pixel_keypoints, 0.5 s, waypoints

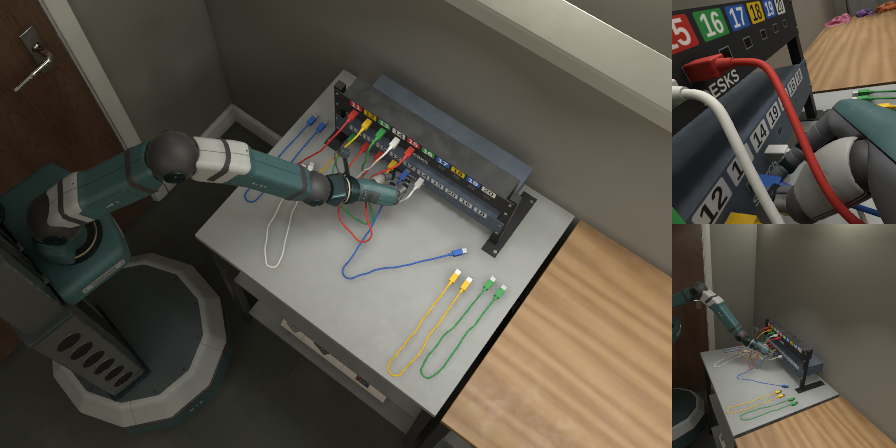R 155 -109 1757, 54 -41 74, 78 57 -25, 0, tips 15 36 124, 16 58 126, 7 44 65. Base. Camera 2480, -1 -38 -92

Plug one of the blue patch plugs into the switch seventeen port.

R541451503562419503569426503t505538480i509461477m500501499 B500500499
